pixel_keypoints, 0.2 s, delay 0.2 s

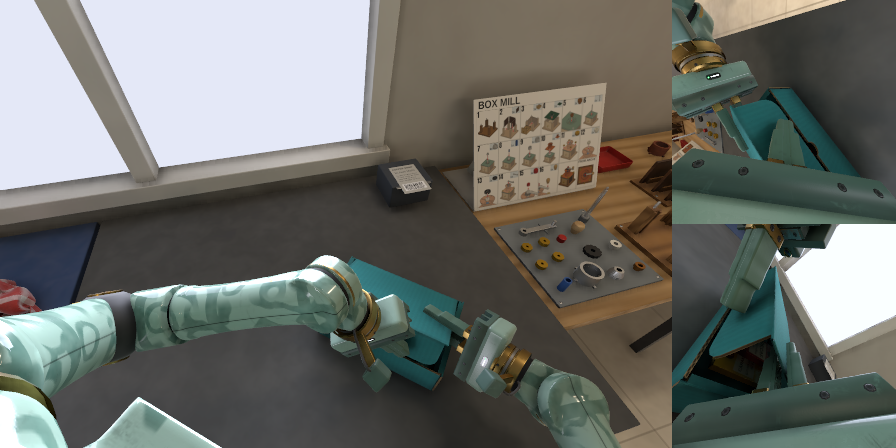R 164 160 567, -68 -39 62, 17 -91 -38, 9. L 104 200 527, 57 55 61, -82 42 38, 0. Base. Head 25 46. Camera 630, 0 -70 -72

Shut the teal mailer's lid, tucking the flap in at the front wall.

R657716512589653507592638507 L512627465547674471558668470 B500500500
